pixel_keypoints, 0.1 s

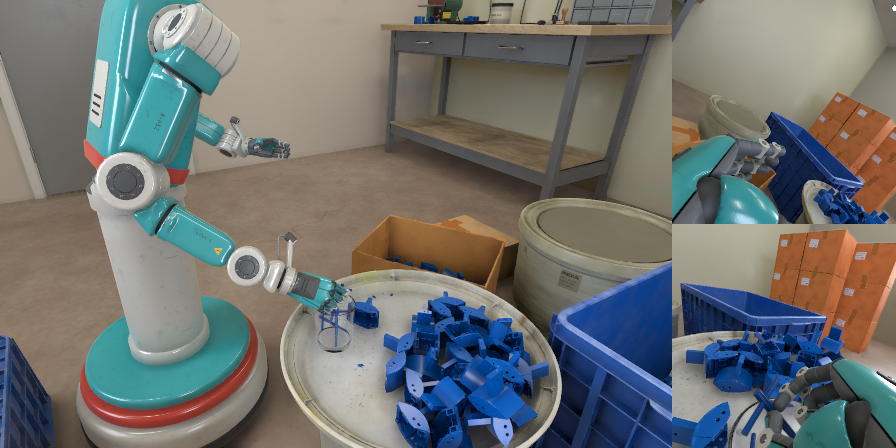R 7 121 692, 56 42 71, 76 7 -65, 0, tips 12 25 72, 13 35 73, 4 29 45, -6 27 40, -14 26 36. L -156 -184 1013, 37 39 -85, -93 18 -32, 63, tips 10 8 81, 14 -69 82, 3 -70 83, -8 -70 80, -19 -69 68. Camera 794, 0 -90 -44

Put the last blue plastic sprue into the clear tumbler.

R458571501498606504509610499m500500500r500500500l500500501
